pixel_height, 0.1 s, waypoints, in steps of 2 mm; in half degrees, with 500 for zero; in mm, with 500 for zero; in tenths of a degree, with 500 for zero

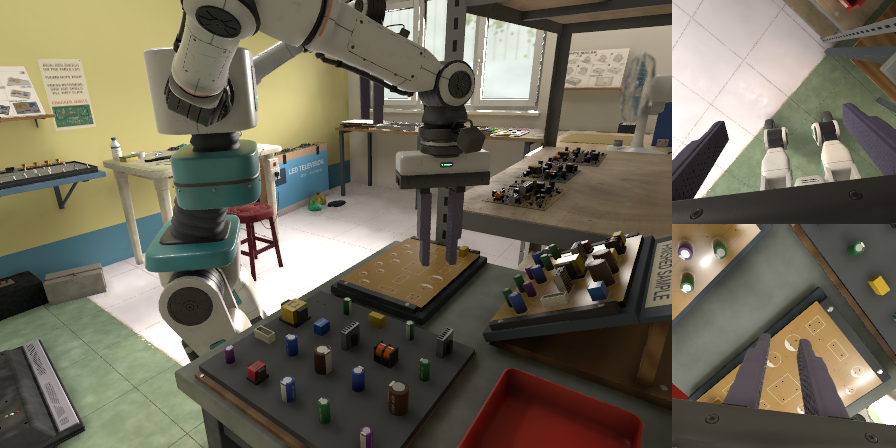R 152 272 595, 1 100 0, -100 1 -3, 31. L 89 98 1109, 0 100 0, 16 0 -99, 128. Base. Camera 1217, -1 34 94, 100 4 0

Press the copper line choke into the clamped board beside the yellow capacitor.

R420276473500458501500 L370115560500500500500 B500500500
